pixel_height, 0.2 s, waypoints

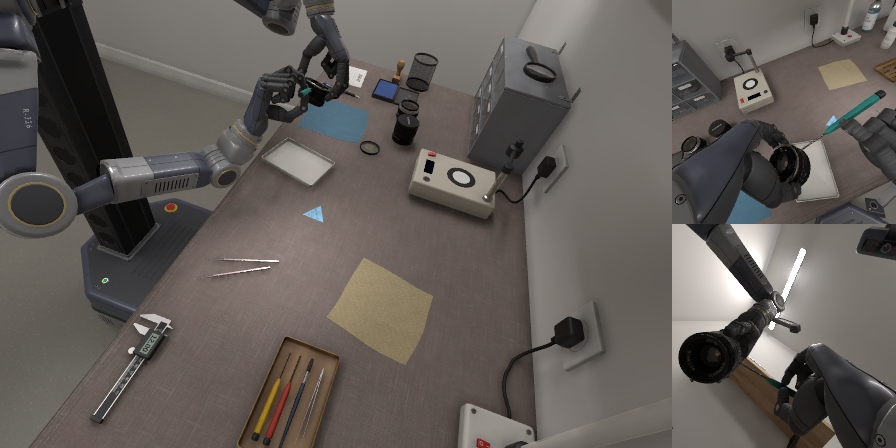R 8 363 647, 96 -27 12, -29 -85 44, 0, tips 17 36 107, 19 54 108, 7 46 63, -10 43 56, -22 42 51. L 19 409 743, -33 91 -26, -92 -24 30, 55, tips 15 -13 125, 24 -83 125, 6 -84 125, -10 -43 55, -22 -42 51. Camera 596, 12 75 65, 99 -16 0

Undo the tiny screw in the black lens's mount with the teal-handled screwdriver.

R309089233500500500501t501506497i501493495m500500500r500500500l500500500 L314085187500500500485t506458487i498521496m500521494r500500500l500500500
